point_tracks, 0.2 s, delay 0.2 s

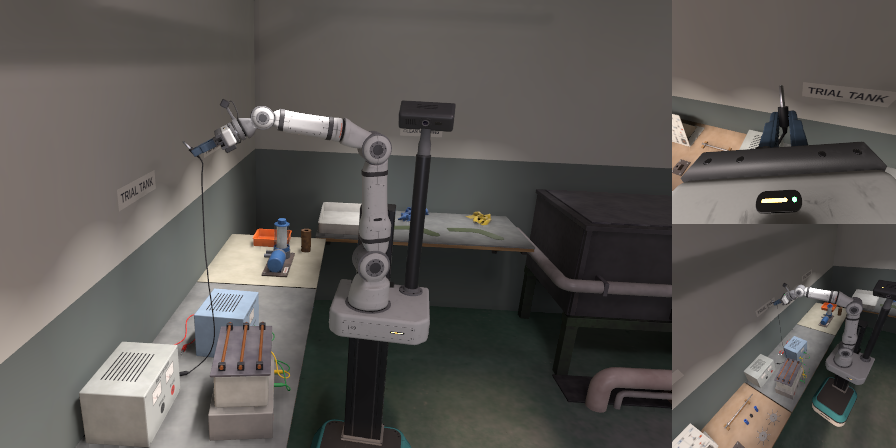R -422 -219 1517, -88 47 -8, -26 -31 91, 13. Base. Camera 1048, 4 -95 -31
0: (230.9, 132.3, 1.527)
1: (195.4, 151.5, 1.502)
2: (195.4, 149.5, 1.532)
base: (0.000, 0.000, 0.000)

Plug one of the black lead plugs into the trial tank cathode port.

0: (242.7, 142.0, 1.545)
1: (211.7, 166.3, 1.531)
2: (211.3, 165.0, 1.549)
